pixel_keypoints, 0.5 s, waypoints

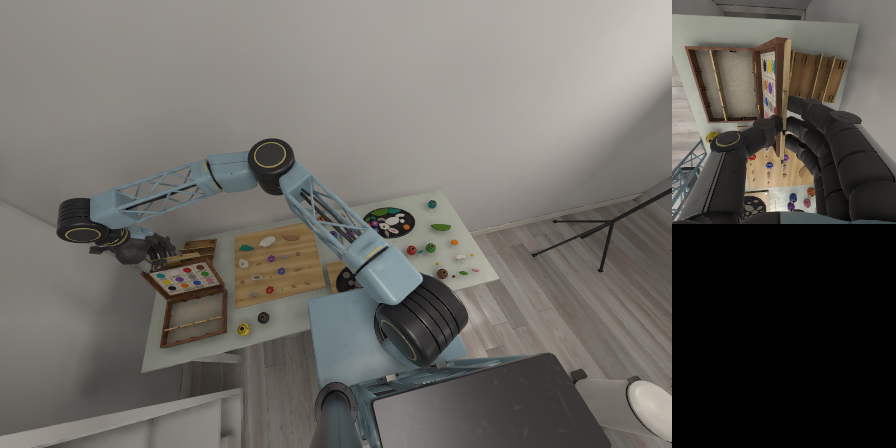R -606 120 778, -3 46 89, -20 -87 45, 0, tips 0 -11 175, 30 9 177, 0 10 178, -30 10 178. Base. Head -12 57. Camera 985, 0 -54 -84

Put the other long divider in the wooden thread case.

R310585522335601519336593519t500529483i500485493m500484493r500484493 B500500500
